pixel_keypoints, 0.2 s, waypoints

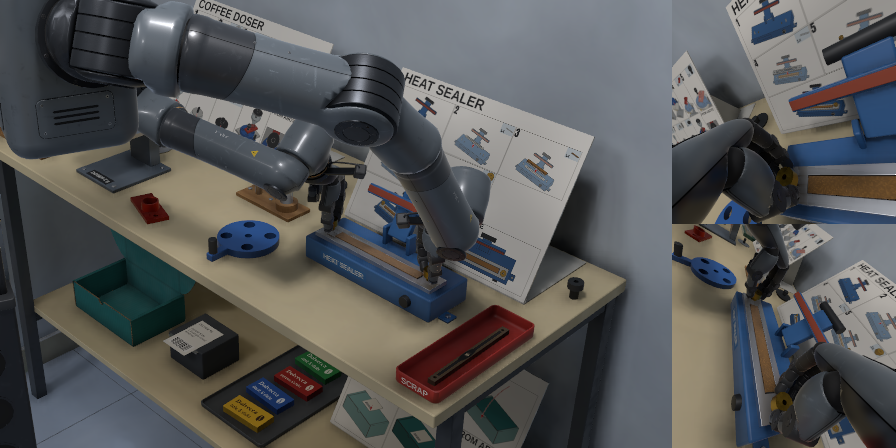R 156 75 1729, -1 87 49, -11 -49 86, 16, tips 16 31 123, 25 64 124, 6 64 123, -13 42 57. L -11 -8 1868, -1 87 50, -20 49 -85, 16, tips 18 -31 123, 25 -65 125, 6 -62 124, -13 -42 58. Base. Camera 1001, 2 -87 -50

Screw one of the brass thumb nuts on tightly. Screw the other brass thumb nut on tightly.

R598472501593573504596563496t502517495i499492498m500494498r500499500 L492401500488496503495489495t502483494i499513496m500507497r500500500 B500500500
